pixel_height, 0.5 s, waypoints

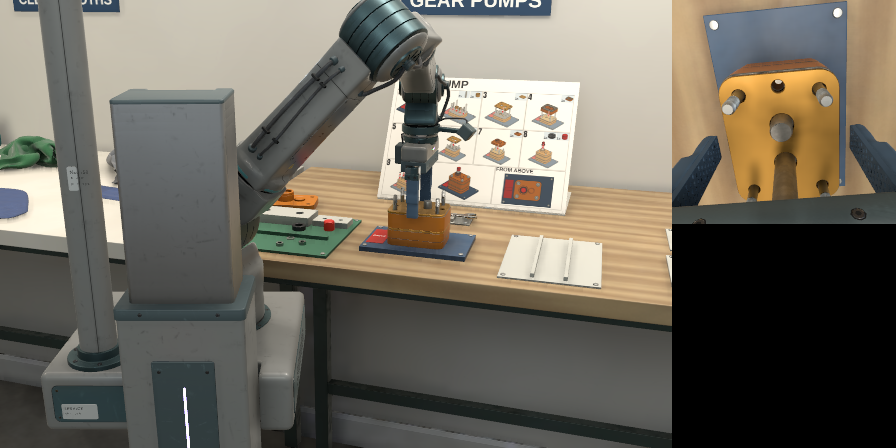R 154 414 1400, 0 100 1, -32 1 -95, 100. Camera 492, 0 31 95, 100 1 0

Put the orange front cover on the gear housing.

R413181118499501500500
